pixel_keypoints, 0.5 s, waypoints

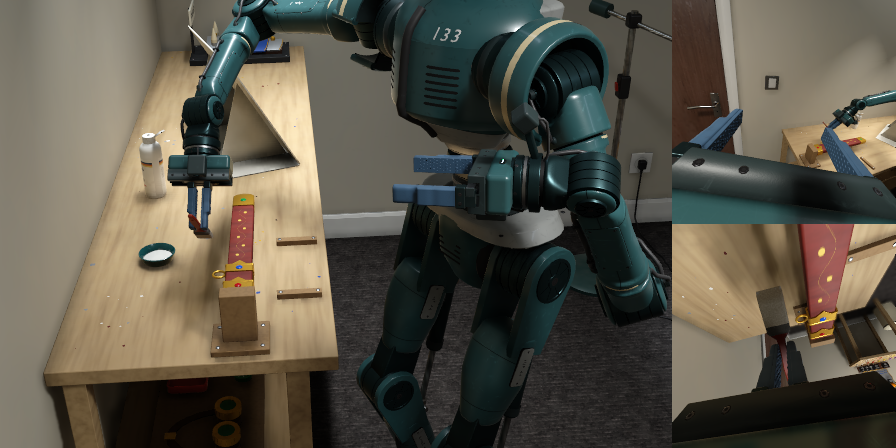R -247 -2 1549, -1 98 -22, 100 0 -3, 10. L 95 -56 1049, -96 -5 28, 28 -35 89, 110. Base. Camera 890, -2 -88 -48

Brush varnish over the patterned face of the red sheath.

R395421469390519463402519464 L676437500586409500565456500 B500500500
